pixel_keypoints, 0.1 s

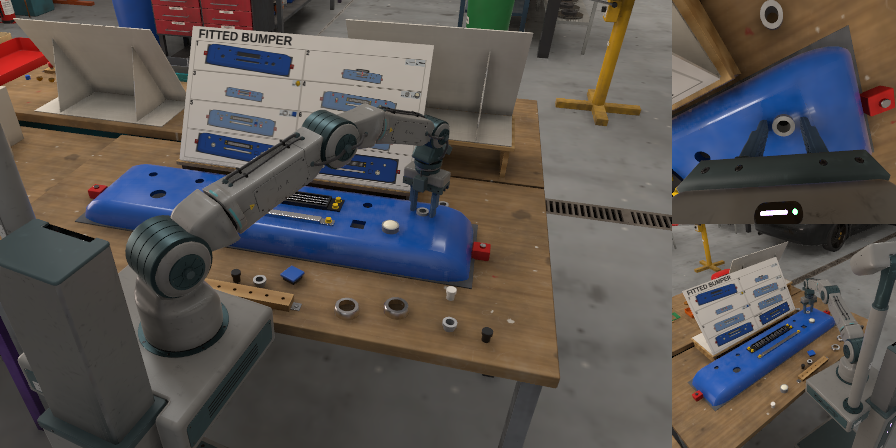R 231 -40 1471, 0 82 57, 82 32 -47, 46. Base. Camera 890, 0 -82 -57

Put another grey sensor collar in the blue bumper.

R590412496575467496598477497 B500500500
